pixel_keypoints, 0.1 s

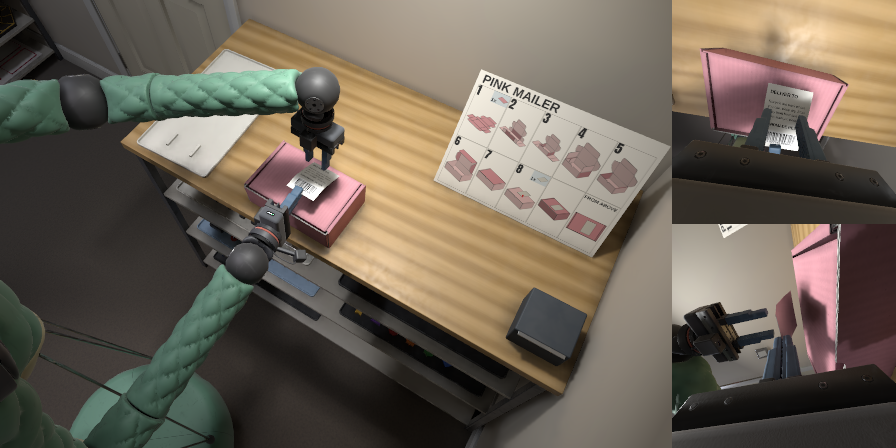R -88 -71 1146, 46 -74 48, -2 53 85, 0. L -43 -148 1152, -3 54 84, 82 49 -29, 35. Base. Camera 1095, -2 -48 -87

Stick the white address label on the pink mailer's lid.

R433512501460448500461459505 L482349503 B500500500
